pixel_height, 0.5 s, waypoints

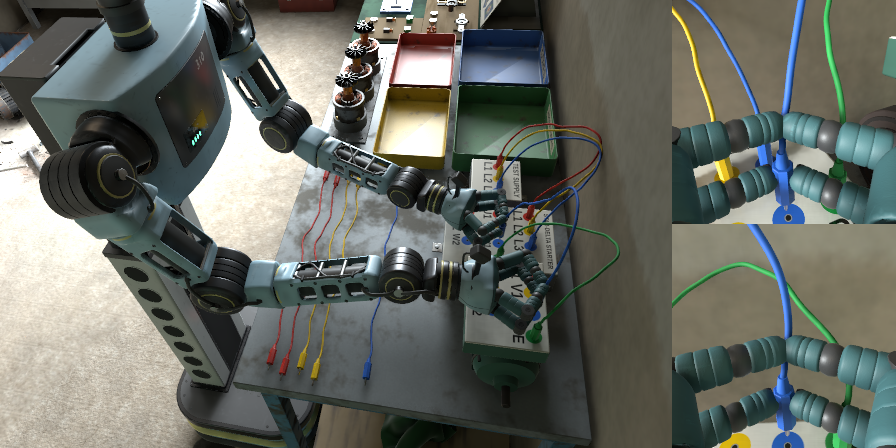R 259 657 421, 98 1 -19, -20 5 -98, 0, tips 19 -5 109, 19 7 109, -19 11 107, -19 -11 108. L 268 770 649, 85 3 -52, -52 7 -85, 0, tips 19 5 109, 19 -6 109, -19 -11 108, -19 11 108. Base. Camera 894, -7 75 66, 100 9 0

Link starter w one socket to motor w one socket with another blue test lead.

R548298219500500501500t500510492i500484486m500487490r500513489 L508230107500500500500t500490491i500515487m500513489r500486489 B500500500
